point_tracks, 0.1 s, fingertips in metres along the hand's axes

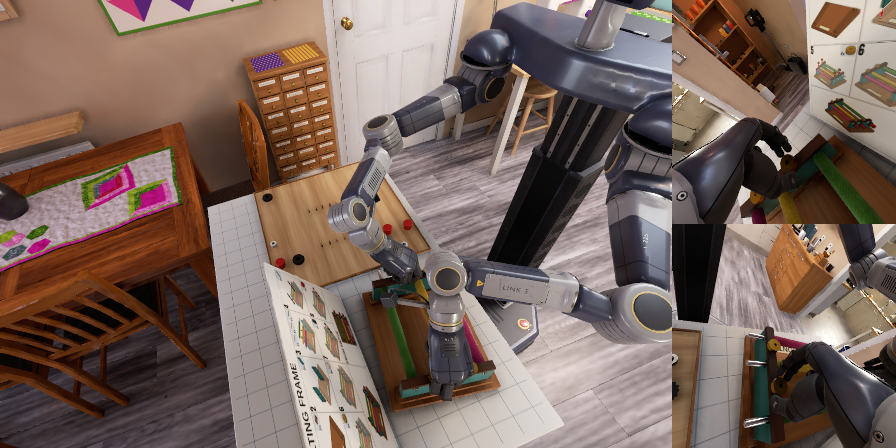R 159 125 834, 11 64 76, 94 19 -29, 29, tips 15 24 124, 24 68 125, 7 68 125, -10 40 66, -21 39 59. L 202 306 675, 11 64 76, -1 -76 65, 29, tips 15 -24 124, 24 -68 125, 6 -68 125, -10 -40 66, -21 -39 59. Base. Camera 1715, -10 -64 -76
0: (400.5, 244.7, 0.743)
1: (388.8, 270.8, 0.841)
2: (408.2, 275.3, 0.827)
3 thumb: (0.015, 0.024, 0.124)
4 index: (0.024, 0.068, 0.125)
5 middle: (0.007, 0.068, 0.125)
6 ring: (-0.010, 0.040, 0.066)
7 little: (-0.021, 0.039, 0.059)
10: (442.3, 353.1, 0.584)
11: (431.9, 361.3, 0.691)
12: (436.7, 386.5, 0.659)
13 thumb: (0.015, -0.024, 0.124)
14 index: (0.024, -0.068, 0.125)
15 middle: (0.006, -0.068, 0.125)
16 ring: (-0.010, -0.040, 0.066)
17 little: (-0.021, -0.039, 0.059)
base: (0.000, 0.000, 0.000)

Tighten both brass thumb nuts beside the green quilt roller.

0: (400.7, 245.4, 0.745)
1: (390.5, 271.6, 0.842)
2: (406.7, 275.5, 0.830)
3 thumb: (0.015, 0.028, 0.124)
4 index: (0.024, 0.063, 0.125)
5 middle: (0.007, 0.063, 0.125)
6 ring: (-0.010, 0.040, 0.065)
7 little: (-0.021, 0.040, 0.059)
10: (441.8, 353.8, 0.587)
11: (431.8, 363.5, 0.692)
12: (435.9, 385.2, 0.665)
13 thumb: (0.015, -0.028, 0.124)
14 index: (0.024, -0.064, 0.125)
15 middle: (0.006, -0.063, 0.125)
17 little: (-0.021, -0.040, 0.059)
